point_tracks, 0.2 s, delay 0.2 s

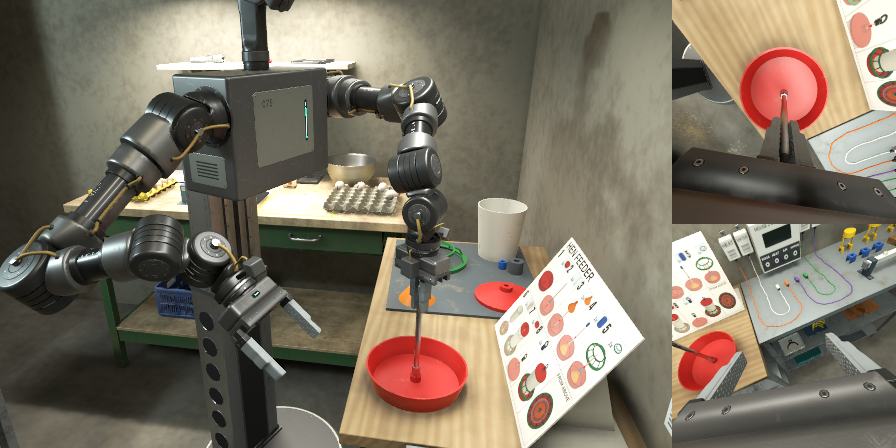R -65 201 775, 72 69 -9, -42 33 -85, 110. L 174 167 1002, 1 93 36, 59 28 -76, 12. Base. Camera 713, -1 -93 -36
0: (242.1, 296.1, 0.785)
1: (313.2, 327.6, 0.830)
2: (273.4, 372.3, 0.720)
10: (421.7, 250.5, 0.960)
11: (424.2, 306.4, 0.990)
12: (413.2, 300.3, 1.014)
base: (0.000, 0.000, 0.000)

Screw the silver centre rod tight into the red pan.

0: (242.3, 296.3, 0.786)
1: (313.4, 327.8, 0.830)
2: (273.6, 372.5, 0.720)
10: (421.2, 251.5, 0.961)
11: (417.7, 307.5, 0.991)
12: (419.2, 301.2, 1.015)
